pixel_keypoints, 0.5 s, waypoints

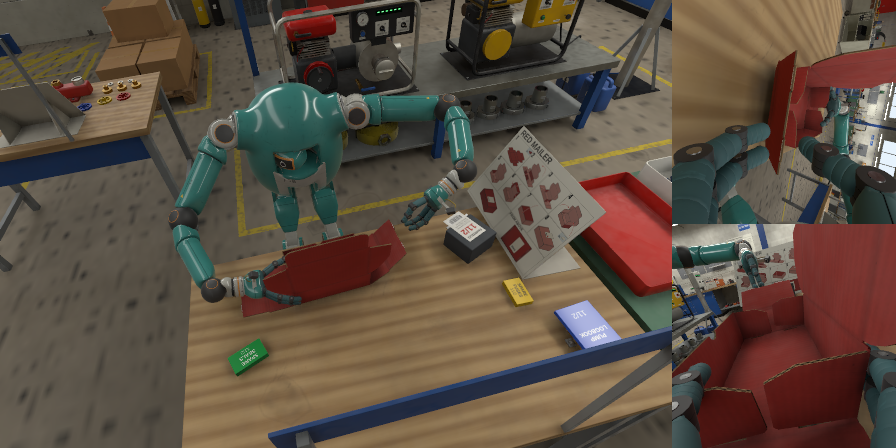R -135 171 1148, 97 -11 23, 22 82 -53, 126, tips 0 -75 145, 12 73 147, -12 74 147. L 231 -7 1181, -72 67 14, -51 -40 -76, 25, tips 0 22 145, 12 -20 146, -12 -21 146. Base. Camera 1812, -8 -67 -73

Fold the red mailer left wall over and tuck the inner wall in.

R418592509453557509460614509t500511505i500498500m500498500 L591483528560515525567525530t500501500i500499500m500501499 B500500500
